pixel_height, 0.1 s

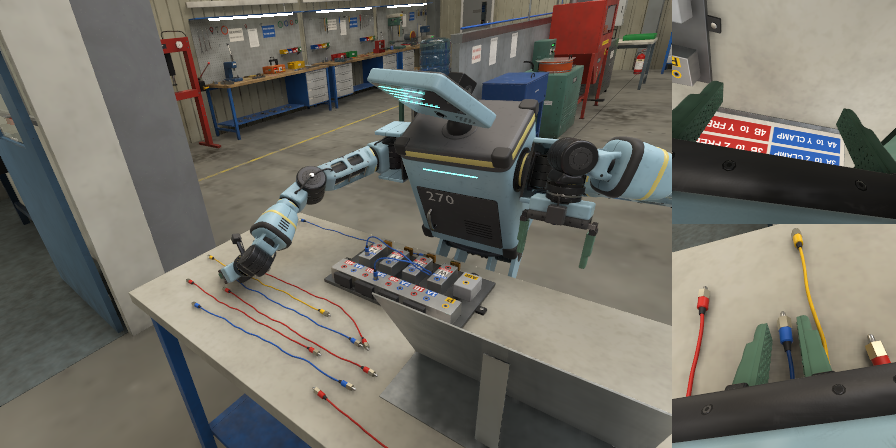R -416 671 1050, -66 50 56, 64 -1 77, 26. L 415 478 717, -12 98 -15, 76 0 -65, 110. Base. Camera 686, -4 45 89, 100 10 0

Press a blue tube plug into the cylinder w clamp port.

R226272013500500500474 L550253207 B500500500
